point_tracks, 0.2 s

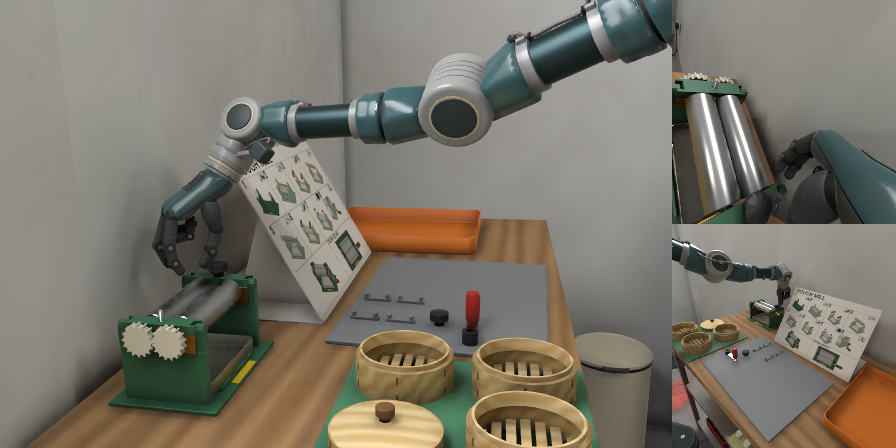R -212 58 1013, 3 97 24, -90 13 -42, 23, tips 15 33 122, 24 71 126, 7 70 125, -10 41 66, -21 39 59. Base. Camera 429, -3 -97 -24
0: (187.1, 182.6, 0.985)
1: (207.2, 259.4, 1.022)
2: (179.1, 263.7, 1.004)
3: (0.015, 0.033, 0.122)
4: (0.024, 0.071, 0.126)
5: (0.007, 0.070, 0.125)
6: (-0.010, 0.041, 0.066)
7: (-0.021, 0.039, 0.059)
base: (0.000, 0.000, 0.000)

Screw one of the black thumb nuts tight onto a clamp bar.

0: (205.0, 183.5, 0.985)
1: (226.9, 259.5, 1.026)
2: (194.3, 265.4, 1.001)
3: (0.014, 0.024, 0.124)
5: (0.007, 0.071, 0.126)
7: (-0.021, 0.040, 0.059)
base: (0.000, 0.000, -0.001)
